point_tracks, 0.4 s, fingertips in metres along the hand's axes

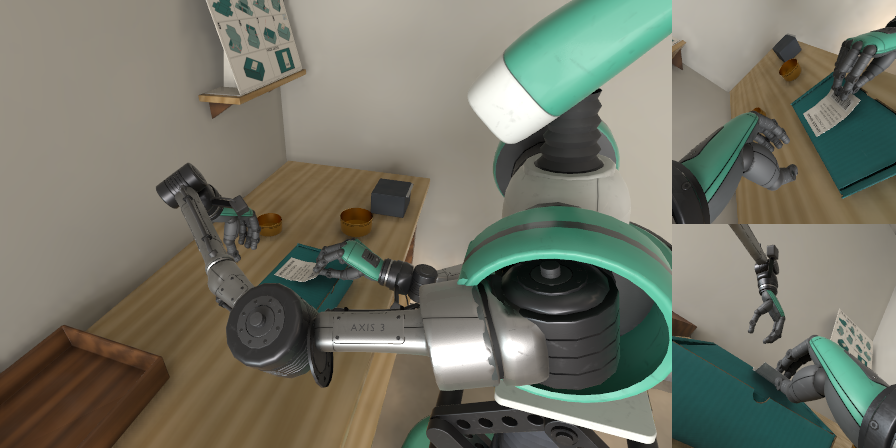R -33 99 847, -80 28 52, -48 -83 -30, 0, tips 15 41 123, 24 53 125, 6 51 125, -10 43 56, -22 42 51. L -197 55 816, 2 85 52, -43 48 -77, 35, tips 15 -22 124, 21 -72 125, 4 -72 126, -12 -72 122, -27 -75 109. Base. Camera 628, -1 -85 -52
0: (365.9, 254.9, 0.784)
1: (322.4, 271.2, 0.850)
2: (318.0, 264.1, 0.844)
3 thumb: (0.015, 0.041, 0.123)
4 index: (0.024, 0.053, 0.125)
5 middle: (0.006, 0.051, 0.125)
6 ring: (-0.010, 0.043, 0.056)
7 little: (-0.022, 0.042, 0.051)
10: (234.3, 199.0, 0.753)
11: (235.2, 255.5, 0.795)
12: (250.8, 242.0, 0.837)
13 thumb: (0.015, -0.022, 0.124)
14 index: (0.021, -0.072, 0.125)
15 middle: (0.004, -0.072, 0.126)
16 ring: (-0.012, -0.072, 0.122)
17 little: (-0.027, -0.075, 0.109)
base: (0.000, 0.000, 0.000)

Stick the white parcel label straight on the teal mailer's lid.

0: (365.9, 255.0, 0.784)
1: (322.4, 271.3, 0.850)
2: (318.0, 264.2, 0.844)
3 thumb: (0.014, 0.041, 0.123)
4 index: (0.024, 0.052, 0.125)
5 middle: (0.006, 0.050, 0.125)
6 ring: (-0.010, 0.044, 0.055)
7 little: (-0.021, 0.042, 0.051)
10: (251.1, 203.6, 0.770)
11: (251.1, 258.7, 0.811)
12: (265.6, 245.2, 0.853)
